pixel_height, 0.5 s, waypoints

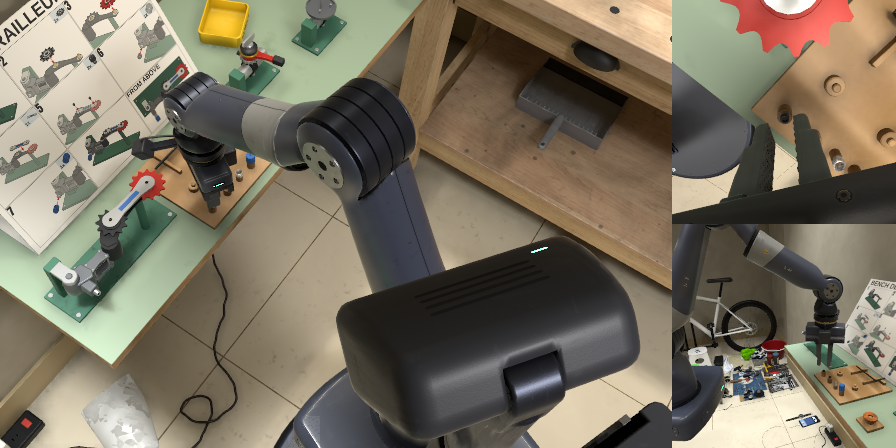R -137 1086 654, 0 100 -1, -44 1 90, 19. Base. Camera 1147, 5 87 49, 100 -6 0

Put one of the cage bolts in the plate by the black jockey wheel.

R210200037 B501500500
